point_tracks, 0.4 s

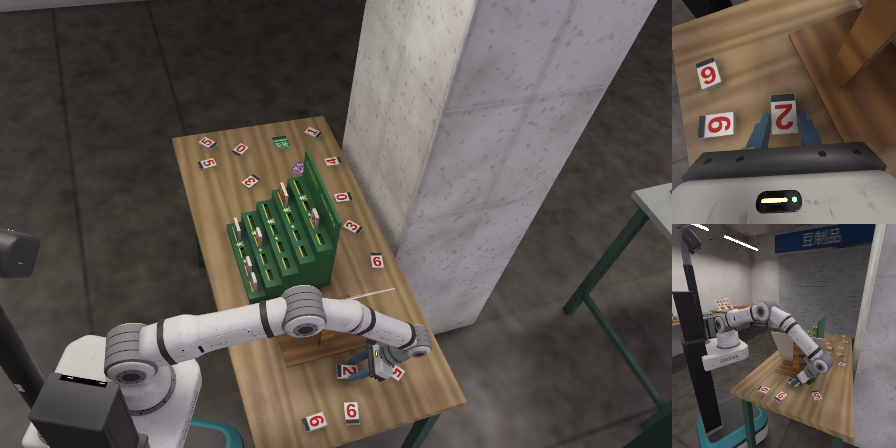R 48 407 1676, -73 46 51, -4 -77 63, 37. Base. Camera 1572, 11 -63 -77
0: (385.2, 353.7, 1.615)
1: (352.8, 378.2, 1.658)
2: (351.6, 359.4, 1.694)
base: (0.000, 0.000, 0.000)

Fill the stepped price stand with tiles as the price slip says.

0: (385.0, 334.2, 1.512)
1: (356.1, 362.4, 1.566)
2: (355.0, 346.6, 1.598)
